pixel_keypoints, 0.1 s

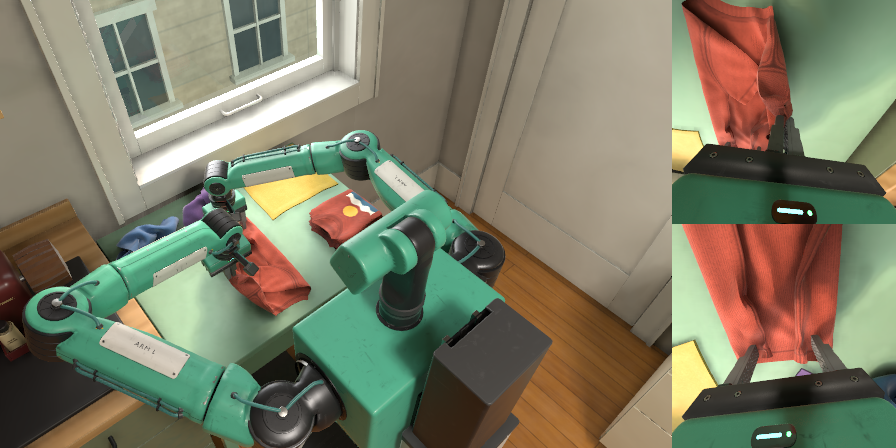R -303 23 1513, -1 68 74, -76 48 -44, 78. L -265 121 1322, -8 53 85, -79 48 -37, 3. Base. Camera 1912, 1 -67 -74

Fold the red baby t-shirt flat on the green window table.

R387467501409498502378525500 L379552502384587504389582501 B500500500
